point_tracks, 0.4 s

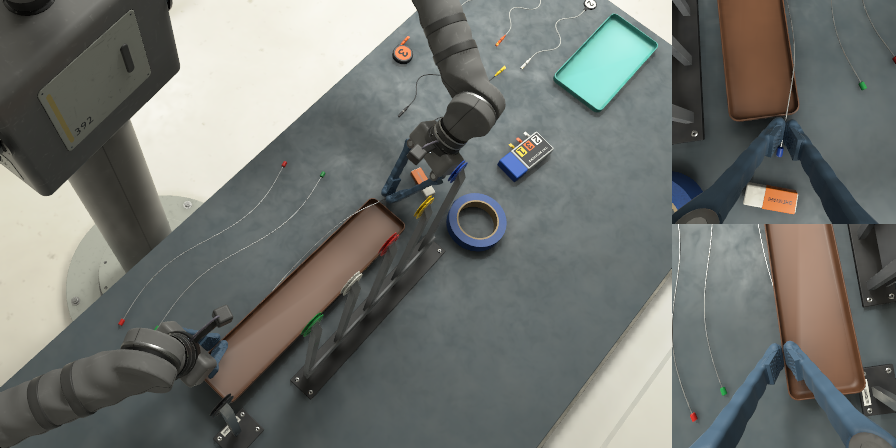R -206 207 1225, 20 8 98, 74 64 -20, 2. L 108 -58 1393, -53 56 64, -51 -81 29, 0. Camera 1284, 8 -37 -92
0: (185.8, 351.3, 1.108)
1: (209.4, 340.5, 1.227)
2: (218.4, 349.1, 1.223)
10: (428.9, 154.2, 1.317)
11: (388.1, 188.9, 1.396)
12: (393.7, 197.1, 1.390)

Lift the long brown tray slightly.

0: (185.7, 351.2, 1.108)
1: (209.7, 340.7, 1.227)
2: (218.0, 348.7, 1.223)
10: (428.8, 154.1, 1.316)
11: (385.8, 185.4, 1.398)
12: (396.0, 200.6, 1.387)
